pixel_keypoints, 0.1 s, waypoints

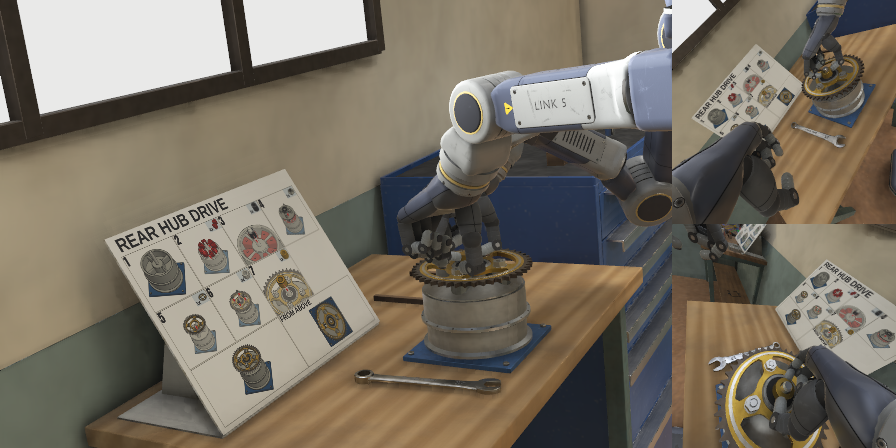R 198 56 1385, 17 99 2, -97 17 -19, 15, tips 17 26 107, 17 66 108, 6 45 63, -10 43 56, -22 42 50. L 138 60 1110, 13 96 24, 53 14 -83, 15, tips 18 -26 106, 17 -68 108, 6 -43 74, -10 -40 66, -21 -39 60. Base. Camera 544, -12 -96 -24

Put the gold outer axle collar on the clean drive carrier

R618435500644552500619558500t499498500i499502500m500499500r500500500l500500500 L605427500625579498604570502t501500500i500500500m500500500r500500500l500500500 B500500500
